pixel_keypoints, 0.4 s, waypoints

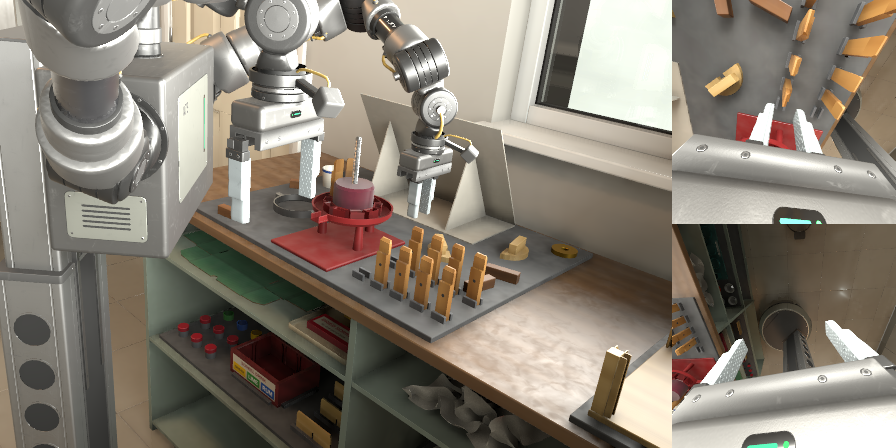R -72 -30 779, -7 92 38, -59 27 -76, 110. L 163 -29 1290, -8 92 38, -70 22 -68, 28. Base. Camera 598, 8 -92 -38

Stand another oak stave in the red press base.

R442310501 L591401502575492502591485501 B500500500
